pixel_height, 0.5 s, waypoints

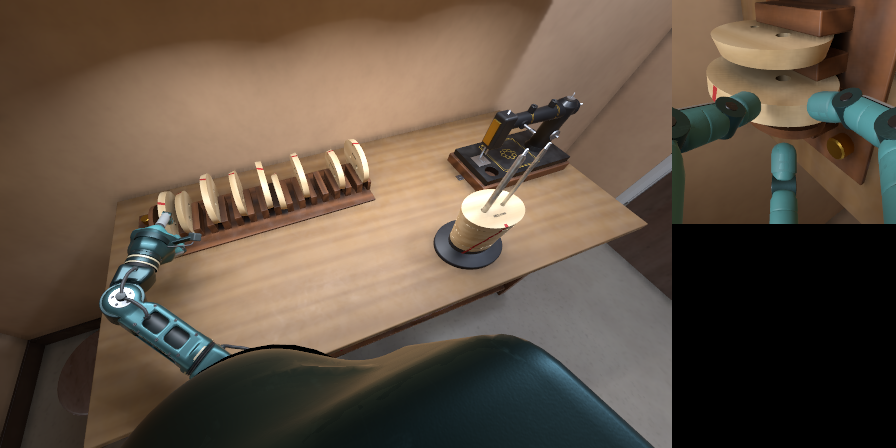R -442 580 398, -30 58 76, -32 69 -65, 36, tips 0 -26 153, 23 13 152, -23 13 153. Base. Head -36 54. Camera 695, 0 81 59, 100 0 0

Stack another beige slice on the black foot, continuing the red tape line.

R169227096500500500501t500499500i500500500m500500500 B500500500
